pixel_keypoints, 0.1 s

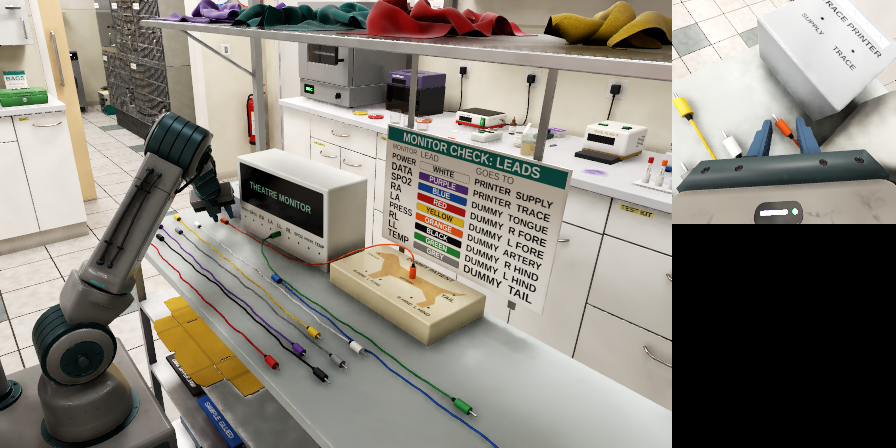R -323 -24 1425, 10 50 86, 97 -22 2, 34. Base. Camera 1437, 1 -92 -40

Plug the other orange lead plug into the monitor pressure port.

R373452500376490500394485500 B500500500
